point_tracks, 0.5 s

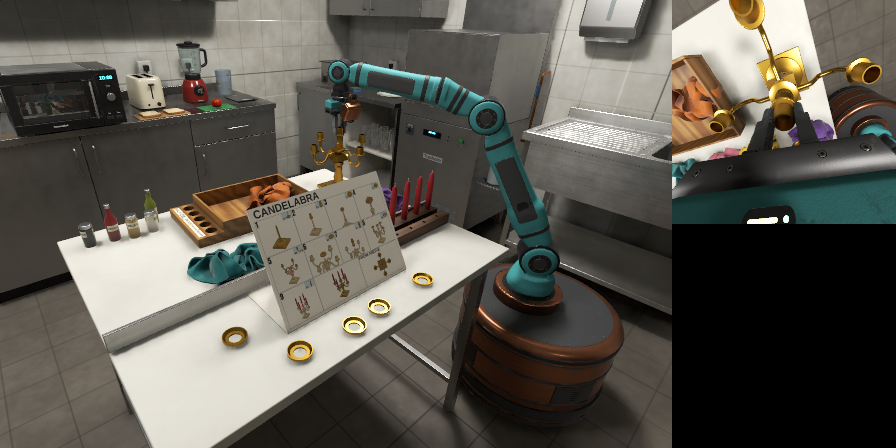R 14 -373 1576, -3 88 47, 85 -23 47, 27. Base. Camera 663, 2 -88 -47
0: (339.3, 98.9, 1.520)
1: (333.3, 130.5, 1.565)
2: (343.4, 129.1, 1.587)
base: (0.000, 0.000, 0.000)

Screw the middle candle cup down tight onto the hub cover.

0: (339.3, 98.7, 1.520)
1: (336.0, 129.5, 1.577)
2: (340.9, 129.7, 1.576)
